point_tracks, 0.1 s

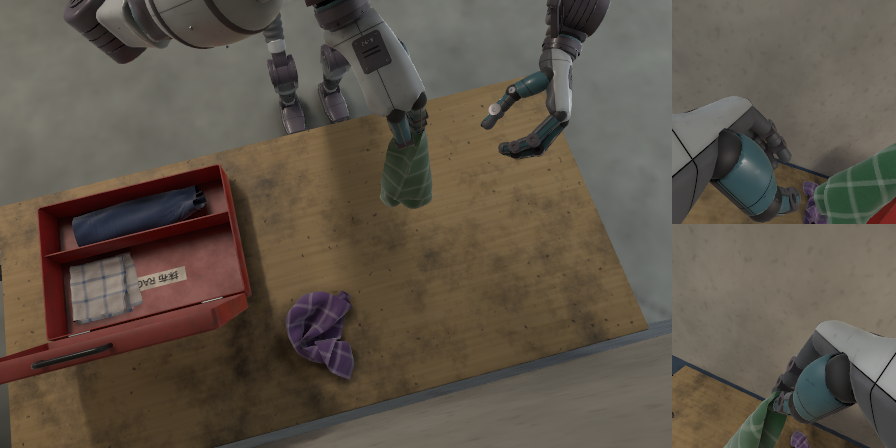R 100 -140 687, 32 32 89, 29 86 -42, 0, tips 21 52 154, 30 65 156, 6 62 153. L 298 -163 907, -76 54 36, -46 -84 28, 35, tips 22 -30 153, 30 -86 154, 6 -86 154. Base. Camera 2020, -4 -29 -96
0: (388.8, 68.2, 0.580)
1: (405.7, 114.9, 0.691)
2: (410.8, 126.3, 0.682)
3: (0.021, 0.052, 0.154)
4: (0.030, 0.065, 0.156)
5: (0.006, 0.062, 0.153)
10: (560.9, 90.9, 0.864)
11: (491.1, 120.8, 0.914)
12: (507.9, 144.9, 0.899)
13: (0.022, -0.030, 0.153)
14: (0.030, -0.086, 0.154)
15: (0.006, -0.086, 0.154)
base: (0.000, 0.000, 0.000)

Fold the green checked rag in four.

0: (398.3, 90.6, 0.570)
1: (413.8, 134.3, 0.682)
2: (419.1, 146.1, 0.673)
3: (0.025, 0.085, 0.138)
4: (0.028, 0.040, 0.145)
5: (0.007, 0.054, 0.149)
13: (0.022, -0.029, 0.153)
